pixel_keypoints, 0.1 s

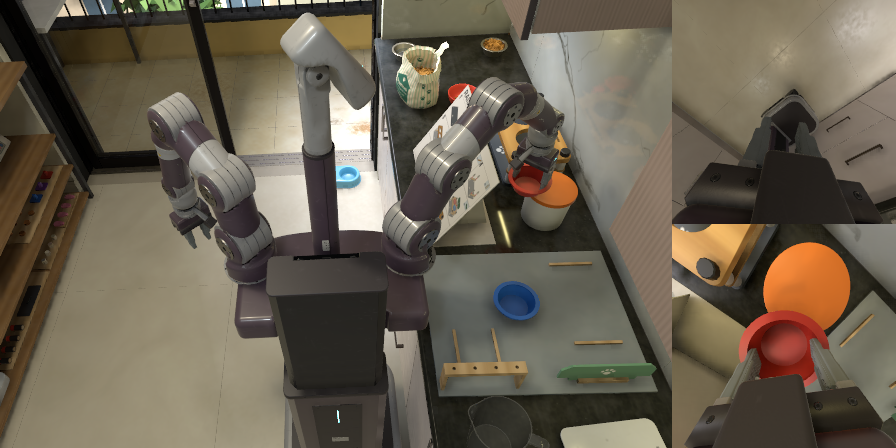R 539 -128 1471, 12 56 82, 76 48 -44, 71. L -382 40 1484, 4 64 77, 75 -53 40, 36. Base. Camera 1260, -4 -64 -77

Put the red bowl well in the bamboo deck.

R700386500676418501708442499 L353478500 B504500500
